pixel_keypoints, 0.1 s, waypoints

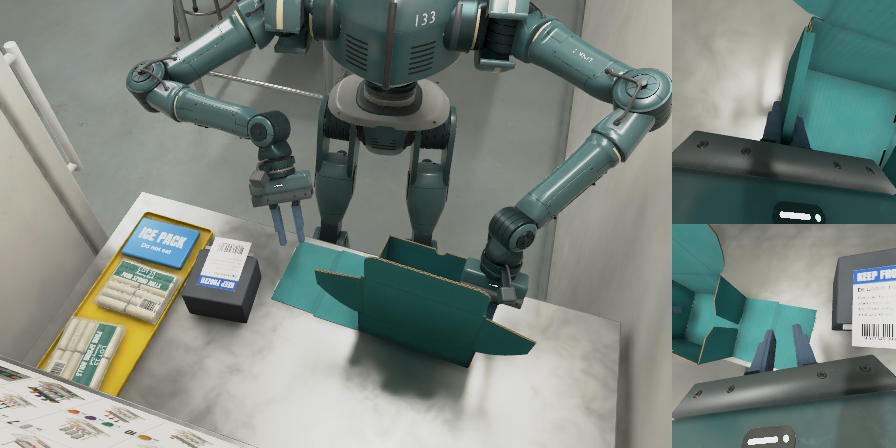R -85 25 1081, 18 95 25, -98 15 11, 25. L 266 185 1050, -14 84 52, -93 -29 21, 9. Base. Camera 1005, -1 -60 -80

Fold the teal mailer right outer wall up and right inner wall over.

R443433508458522516440523517 L659570500634643499646649500 B500500500
